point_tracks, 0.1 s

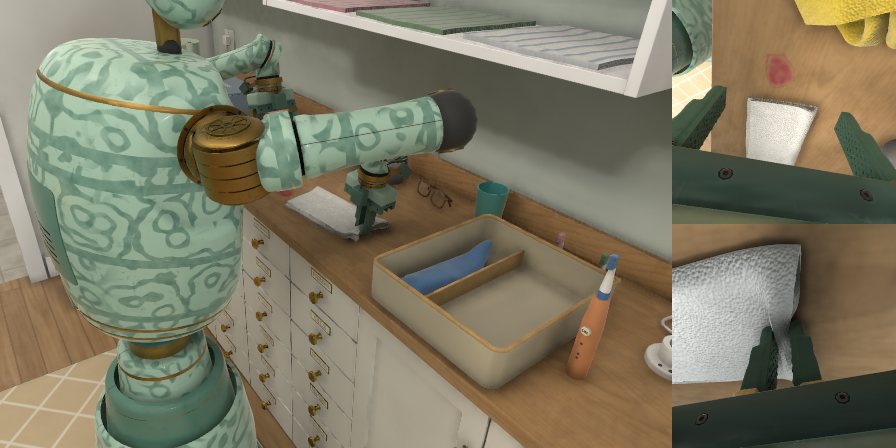R 62 6 1176, -13 80 58, 68 50 -53, 13. L -149 -214 1319, 12 95 30, 76 -28 58, 100. Base. Camera 600, 3 -87 -49
0: (371.4, 180.4, 1.106)
1: (357.1, 222.0, 1.185)
2: (367.4, 229.3, 1.167)
10: (269.0, 90.3, 1.282)
11: (295.4, 134.5, 1.354)
12: (256.2, 143.3, 1.284)
base: (0.000, 0.000, 0.000)

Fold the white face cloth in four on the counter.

0: (370.2, 180.4, 1.109)
1: (356.5, 222.3, 1.186)
2: (365.6, 228.7, 1.171)
10: (269.1, 90.3, 1.282)
11: (295.5, 134.5, 1.354)
12: (256.2, 143.3, 1.284)
